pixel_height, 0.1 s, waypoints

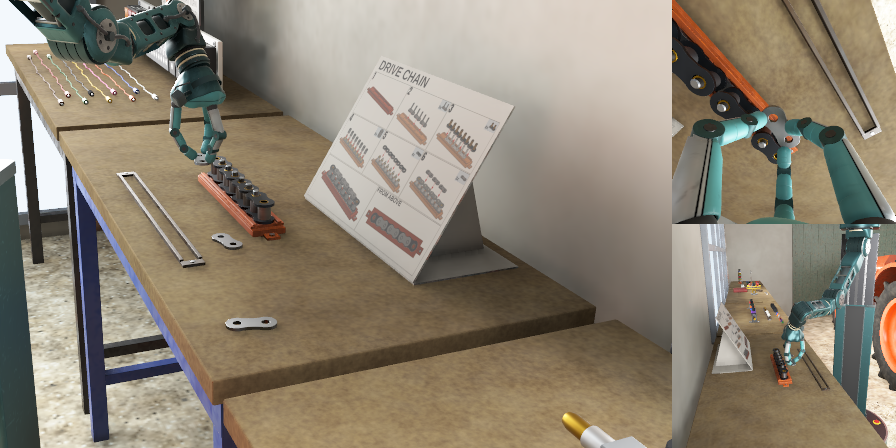R -240 468 1594, -1 100 -1, -73 0 68, 35, tips 0 -32 151, 9 5 152, -30 17 152. Base. Camera 551, 1 35 94, 100 -4 0

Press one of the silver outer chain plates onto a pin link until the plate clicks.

R220146091500488500486t500509497i487492492m515491495 B500500500
